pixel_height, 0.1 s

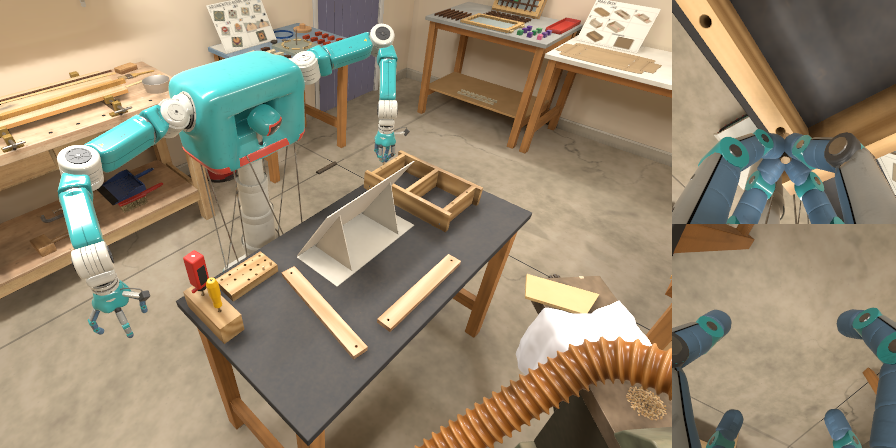R -533 879 656, -2 100 1, -78 -1 -62, 92, tips 0 -53 124, 53 0 123, 0 52 123, -53 0 123. L 199 908 1473, 2 100 1, 87 -1 -50, 2, tips 0 9 122, 7 0 123, 0 -7 122, -8 0 122. Base. Camera 1033, 0 65 76, 100 -1 0

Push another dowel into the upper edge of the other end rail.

R122318154t500500500i500500500m500500500r500500500 L382158122500500500498t500488492i482503488m498516489r518503488 B500500500
